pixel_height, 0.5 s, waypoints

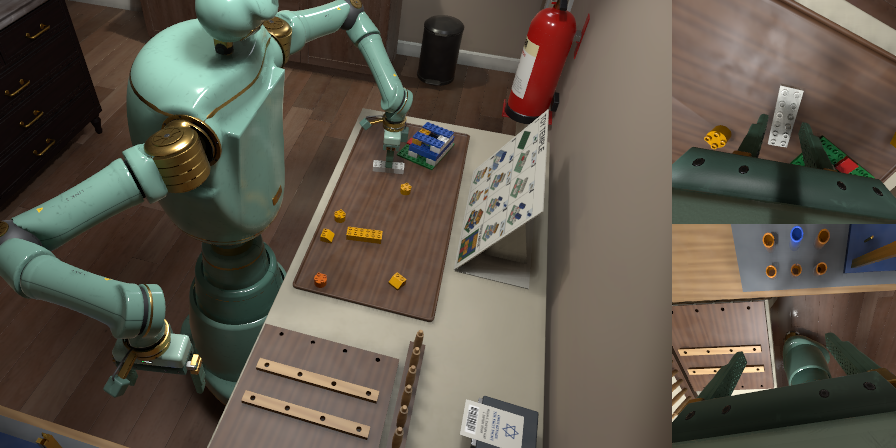R -273 865 457, 0 100 0, -99 0 11, 110. L 189 1041 1297, 0 100 1, 13 -1 99, 44. Base. Camera 1091, 2 72 70, 100 -2 0

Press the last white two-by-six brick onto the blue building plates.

R165380225 L388163028 B500500500
